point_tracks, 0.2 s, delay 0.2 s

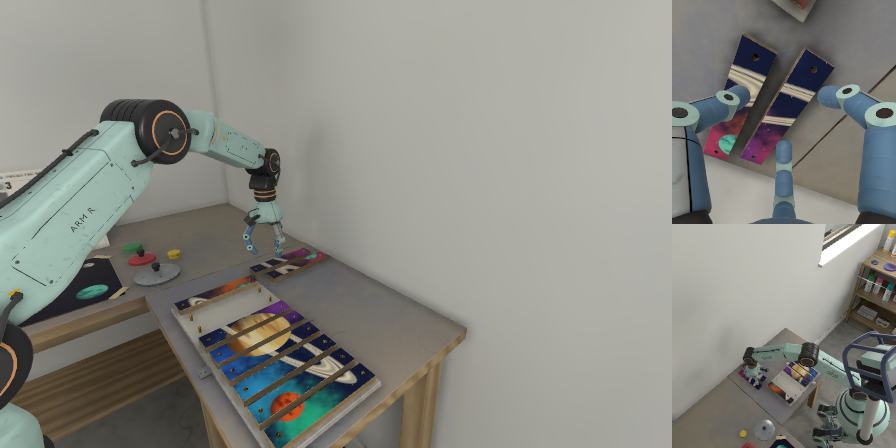R -192 71 958, 1 94 35, -67 -25 70, 69, tips 0 -43 146, 37 22 146, -37 21 147. Base. Camera 485, -1 -93 -37
0: (265.5, 208.2, 0.917)
1: (277.3, 252.3, 0.927)
2: (261.3, 243.0, 0.990)
3: (0.000, -0.043, 0.146)
4: (0.037, 0.022, 0.146)
5: (-0.037, 0.021, 0.147)
base: (0.000, 0.000, 0.000)

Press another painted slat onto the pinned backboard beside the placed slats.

0: (270.0, 212.7, 0.961)
1: (281.3, 254.6, 0.973)
2: (265.8, 245.5, 1.035)
3: (0.000, -0.042, 0.146)
